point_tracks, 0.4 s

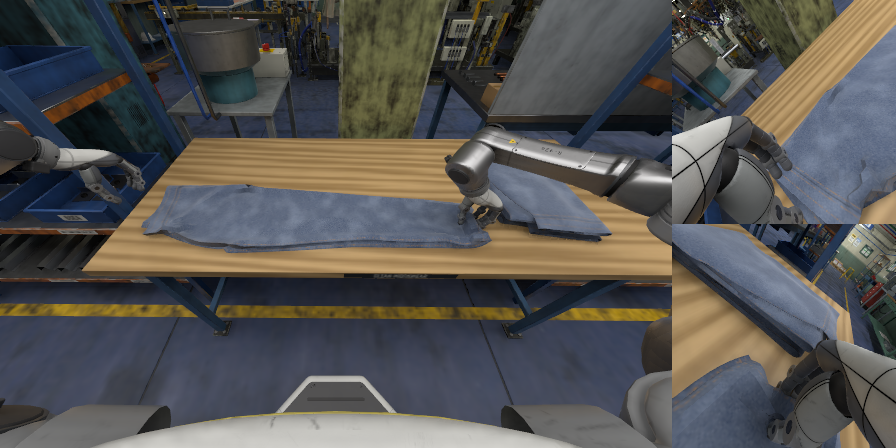R 402 -11 680, -4 66 75, 100 2 3, 15, tips 15 32 135, 26 63 137, 6 64 137, -11 62 131. L -553 -84 592, 0 66 75, -34 70 -62, 41, tips 14 -22 134, 25 -80 135, 7 -79 136, -11 -80 131. Base. Head 0 49. Camera 523, 0 -66 -75
0: (489.4, 189.0, 0.590)
1: (461.6, 219.4, 0.679)
2: (473.0, 219.6, 0.681)
3: (0.015, 0.032, 0.135)
4: (0.026, 0.063, 0.137)
5: (0.006, 0.064, 0.137)
6: (-0.011, 0.062, 0.131)
10: (88.4, 150.2, 0.502)
11: (114.9, 198.7, 0.573)
12: (136.3, 184.3, 0.611)
13: (0.014, -0.022, 0.134)
14: (0.025, -0.080, 0.135)
15: (0.007, -0.079, 0.136)
16: (-0.011, -0.080, 0.131)
base: (0.000, 0.000, 0.000)
head: (-0.001, 0.849)

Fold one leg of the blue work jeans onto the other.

0: (487.1, 190.3, 0.593)
1: (462.4, 220.5, 0.683)
2: (469.0, 220.6, 0.684)
3: (0.018, 0.052, 0.128)
4: (0.023, 0.049, 0.132)
5: (0.006, 0.055, 0.132)
6: (-0.011, 0.053, 0.132)
10: (88.8, 150.2, 0.503)
11: (115.2, 198.6, 0.574)
12: (136.6, 184.3, 0.612)
15: (0.006, -0.080, 0.135)
16: (-0.011, -0.081, 0.131)
head: (-0.002, 0.849)
